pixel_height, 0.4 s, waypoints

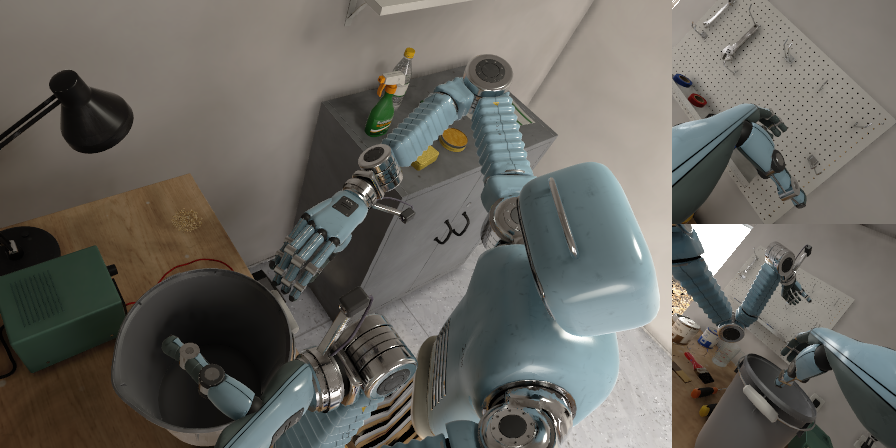R 102 717 453, -26 88 -40, -49 -48 -73, 56, tips 16 81 126, 25 155 127, 7 151 127, -11 155 122, -28 156 103. L -82 464 138, -93 2 36, 36 10 93, 108, tips 16 -23 126, 25 -155 127, 7 -155 127, -11 -156 122, -28 -156 103. Camera 1048, 16 77 62, 98 -20 0

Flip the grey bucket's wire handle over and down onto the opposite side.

R310279319503498500499t500499500m500500500r500500500l499502498 L134410584
